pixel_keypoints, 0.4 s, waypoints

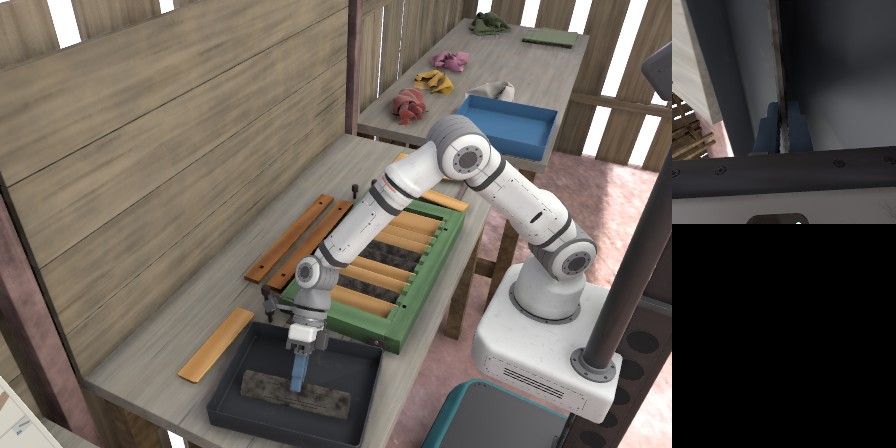R -78 321 1081, -18 98 -7, 18 10 98, 7. Base. Camera 1733, 2 -81 -58

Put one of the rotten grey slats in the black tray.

R471650500457743491463735512
